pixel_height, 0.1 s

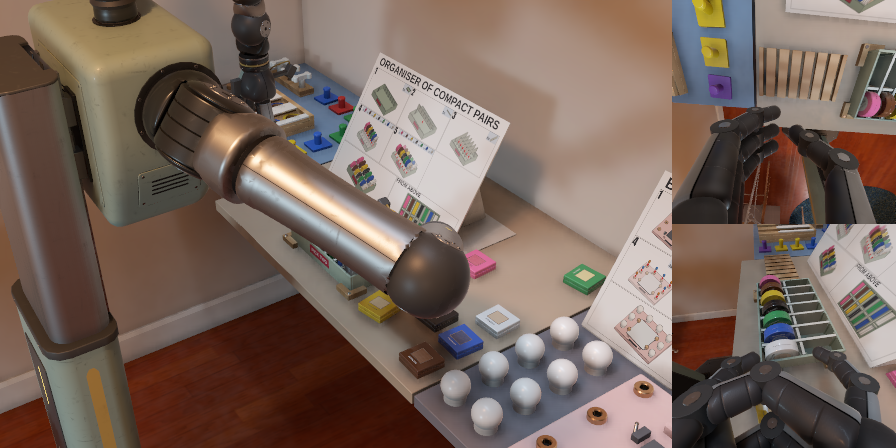R 34 931 1322, -33 54 77, 90 -6 43, 60, tips 0 -36 140, 23 -44 48, 0 41 146, -23 -45 45. L -184 853 1660, 0 100 0, 54 0 -84, 10, tips 0 15 145, 23 -13 147, 0 -13 147, -23 -13 146. Base. Camera 1020, -2 55 84, 100 3 0

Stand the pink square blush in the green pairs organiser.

R370254088500500500502t500486503i500501500m500490500r500500499 L259132167500500500499t500499500i500500500m500500500r500500500 B500500500
